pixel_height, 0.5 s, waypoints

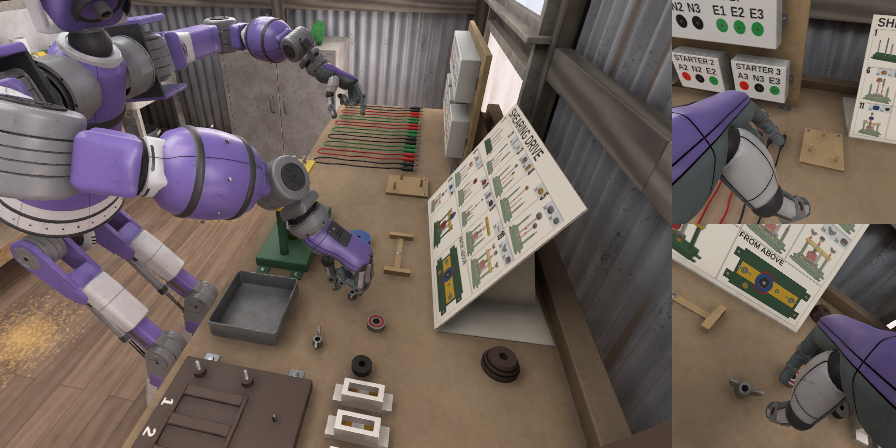R 21 474 485, 0 100 0, 96 0 -28, 14, tips 15 27 124, 15 67 126, 7 43 75, -10 40 66. L 33 351 1022, 16 82 -55, -96 0 -29, 43, tips 15 -7 124, 15 -86 125, 7 -44 74, -10 -40 66. Base. Camera 529, 0 58 82, 100 0 0

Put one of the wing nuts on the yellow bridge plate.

R352286030500504500501t500499500i500500500m500500500r500500500 L347111177500500500501t500500500i500500500m500500500r500500499 B500500500
